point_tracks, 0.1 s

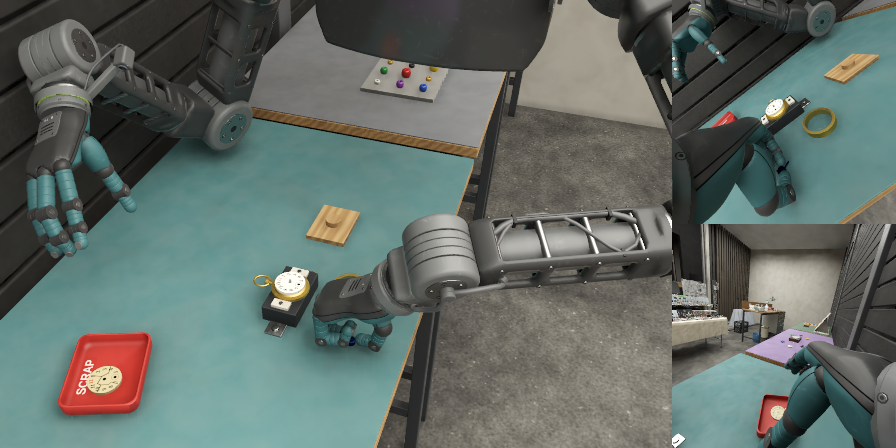R -271 -3 788, 41 87 26, -22 37 -90, 96, tips 15 -12 123, 21 106 124, 4 106 125, -13 107 122. L 18 153 864, 0 78 63, 92 24 -30, 3, tips 17 -33 107, 19 -57 108, 6 -43 74, -10 -40 66. Base. Camera 660, 0 -78 -63
0: (49.0, 126.3, 0.757)
1: (127.2, 203.0, 0.840)
2: (74.2, 239.6, 0.735)
3: (0.015, -0.012, 0.123)
4: (0.021, 0.106, 0.124)
5: (0.004, 0.106, 0.125)
6: (-0.013, 0.107, 0.122)
10: (349.6, 274.5, 0.789)
11: (356.9, 345.3, 0.861)
12: (340.5, 340.2, 0.868)
13: (0.017, -0.033, 0.107)
14: (0.019, -0.057, 0.108)
15: (0.006, -0.043, 0.074)
16: (-0.010, -0.040, 0.066)
base: (0.000, 0.000, 0.000)

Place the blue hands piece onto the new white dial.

0: (49.1, 126.3, 0.757)
1: (127.3, 202.9, 0.840)
2: (74.4, 239.6, 0.735)
3: (0.016, -0.012, 0.123)
10: (349.8, 275.0, 0.789)
11: (356.3, 345.4, 0.862)
12: (341.7, 340.9, 0.868)
13: (0.018, -0.039, 0.103)
14: (0.020, -0.051, 0.104)
15: (0.006, -0.043, 0.071)
16: (-0.010, -0.040, 0.063)
